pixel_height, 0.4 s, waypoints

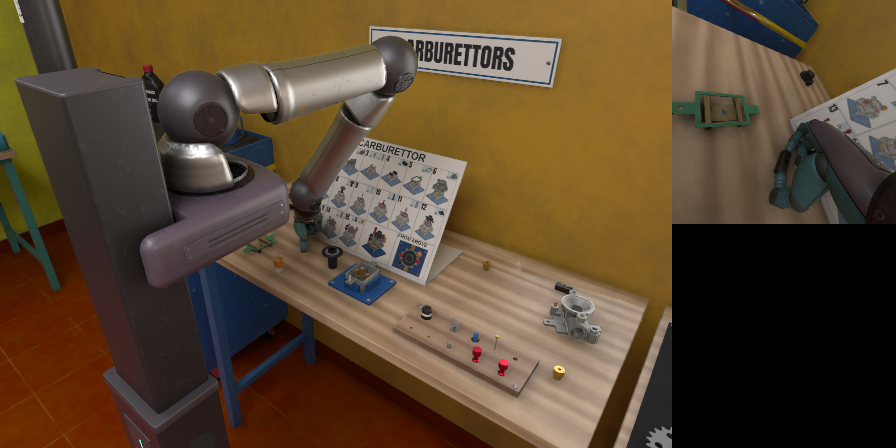R -102 652 1059, 0 100 0, -9 0 100, 19, tips 17 23 106, 17 70 108, 6 44 66, -10 41 58, -21 41 53. Base. Camera 657, -1 48 87, 100 2 0

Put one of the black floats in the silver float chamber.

R303235038500527500485t500504499i500495498m500500497r500500499l500501499
